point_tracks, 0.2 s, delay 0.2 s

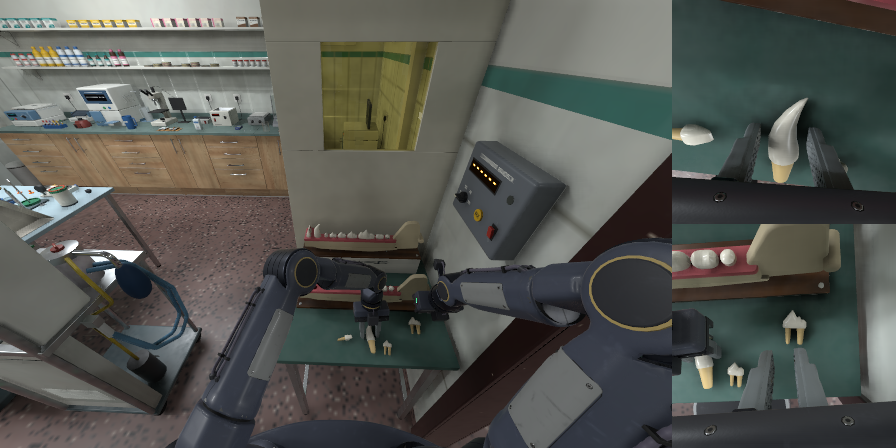R 265 255 670, 0 52 85, 100 0 0, 17. L 116 377 772, 2 94 35, 100 -3 4, 41. Base. Camera 790, 0 -78 -62
0: (439.6, 298.9, 0.568)
1: (417.4, 308.3, 0.670)
2: (430.0, 308.4, 0.670)
10: (370.1, 304.2, 0.730)
11: (377.5, 331.9, 0.773)
12: (360.0, 332.8, 0.771)
base: (0.000, 0.000, 0.000)

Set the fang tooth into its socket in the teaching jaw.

10: (369.9, 304.2, 0.730)
11: (374.9, 332.0, 0.773)
12: (362.5, 332.7, 0.771)
